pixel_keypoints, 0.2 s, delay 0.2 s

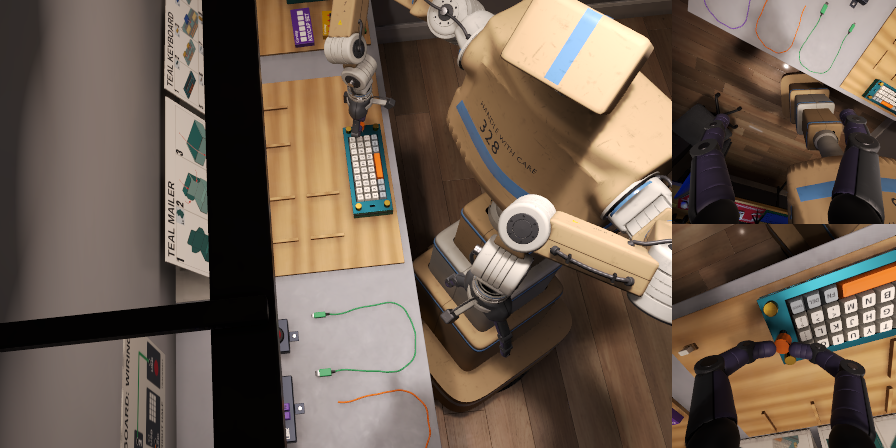R 64 -257 1847, 4 41 91, -26 88 -39, 12, tips 0 -16 130, 0 13 131. L 240 156 1198, 4 42 91, -56 -74 37, 126, tips 0 75 146, 0 -74 147. Base. Camera 1633, -3 -42 -91

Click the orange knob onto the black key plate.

R523314501525349500523358502t500509495i500486492 L651600500613585500667687500 B500500500
